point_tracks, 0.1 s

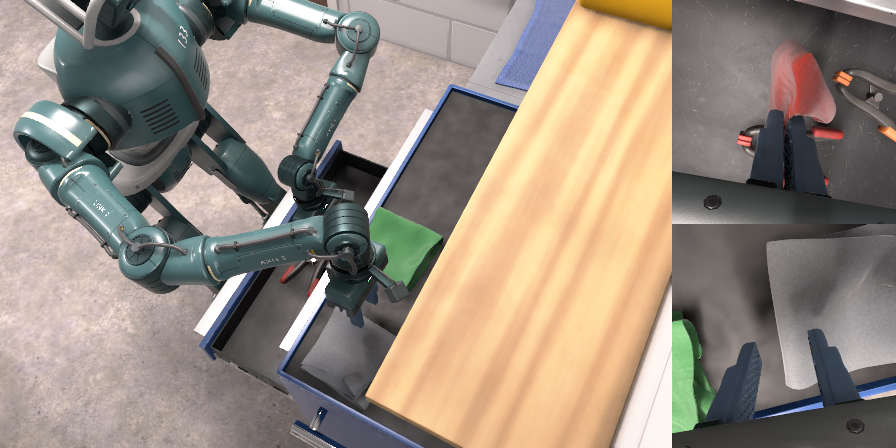R 46 138 1051, 15 62 77, -50 72 -48, 37. L -4 20 1435, 35 58 73, -49 78 -38, 4. Base. Camera 1417, -12 -50 -86
0: (354.0, 265.8, 0.958)
1: (371.6, 294.0, 1.065)
2: (354.6, 321.6, 1.037)
10: (312.9, 199.0, 1.347)
11: (330.7, 236.1, 1.431)
12: (336.0, 227.7, 1.440)
base: (0.000, 0.000, 0.000)

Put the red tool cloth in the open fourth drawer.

0: (354.0, 265.7, 0.958)
1: (371.6, 293.9, 1.064)
2: (354.6, 321.5, 1.037)
10: (316.9, 207.6, 1.362)
11: (336.2, 243.6, 1.444)
12: (340.6, 236.5, 1.452)
